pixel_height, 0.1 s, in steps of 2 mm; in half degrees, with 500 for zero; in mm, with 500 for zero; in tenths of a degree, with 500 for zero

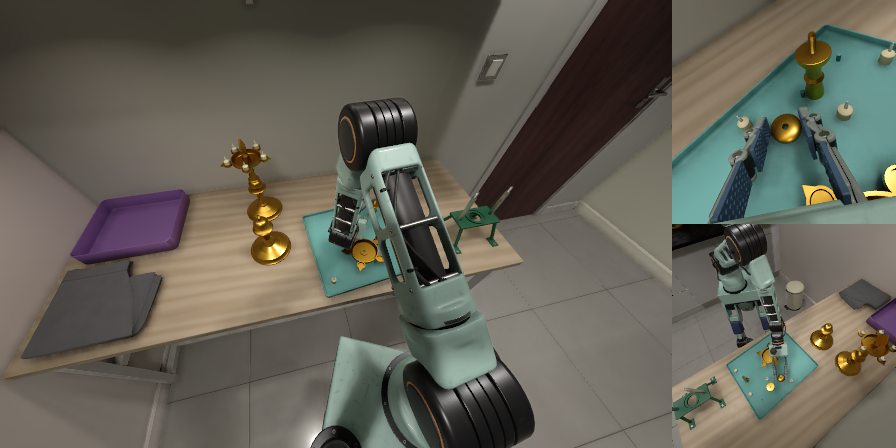R 87 694 577, 24 63 74, 95 1 -31, 40. Base. Camera 1504, 0 78 62, 100 0 0

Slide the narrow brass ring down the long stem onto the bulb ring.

R357217408500500500491
